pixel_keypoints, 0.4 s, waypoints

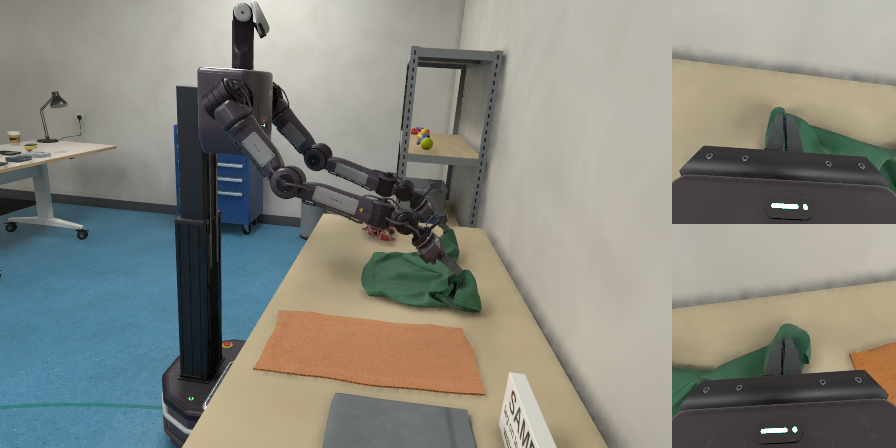R 353 135 1346, 73 68 6, -18 28 -94, 2. L 413 14 1745, 74 67 9, -12 26 -96, 3. Base. Camera 1417, 6 -95 -29

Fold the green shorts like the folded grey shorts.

R590527500619565503619571497 L585473500608506497607503503 B500500500
